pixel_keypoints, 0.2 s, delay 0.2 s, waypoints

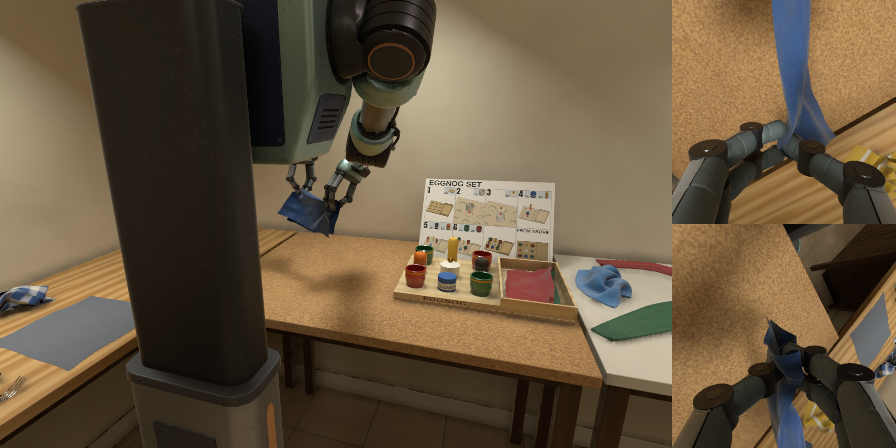R -6 -54 1137, -44 90 -5, -70 -38 -60, 0, tips 0 -5 146, 12 7 148, -12 9 148. L -115 -110 1278, -5 97 22, -81 9 -58, 0, tips 0 7 144, 12 -6 145, -12 -6 145. Base. Camera 510, -2 -96 -28

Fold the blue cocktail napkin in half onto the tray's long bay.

R515416500500474502493468498t500510495i500492496m500489496 L465393500462449500467448500t500496499i500504499m500503498 B501500497
